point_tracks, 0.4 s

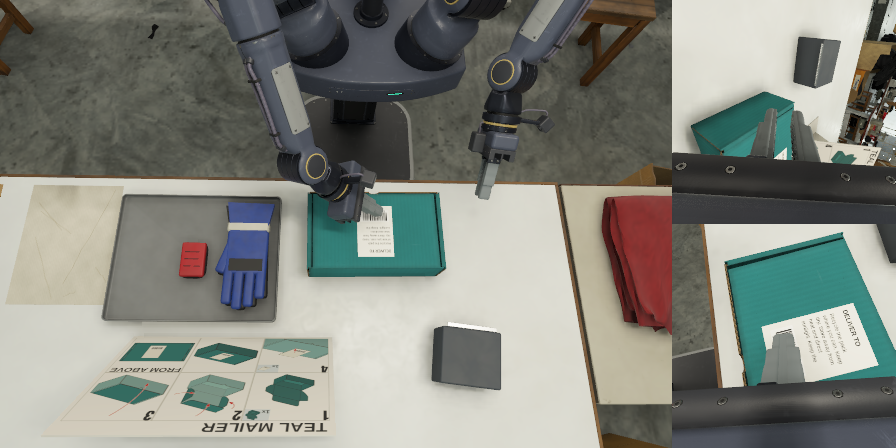R 84 -29 882, 64 34 69, -16 94 -31, 0. L 294 -65 843, -12 93 34, -5 34 -94, 14. Base. Camera 1741, 3 -31 -95
0: (338.9, 186.5, 0.799)
1: (375.6, 204.9, 0.885)
2: (374.3, 213.8, 0.879)
10: (497.1, 130.1, 0.802)
11: (484.4, 192.9, 0.827)
12: (479.7, 188.3, 0.859)
base: (0.000, 0.000, 0.000)

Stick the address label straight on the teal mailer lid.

0: (338.2, 187.3, 0.812)
1: (374.4, 205.2, 0.898)
2: (373.1, 213.9, 0.892)
10: (497.0, 130.2, 0.802)
11: (484.3, 192.9, 0.827)
12: (479.6, 188.4, 0.859)
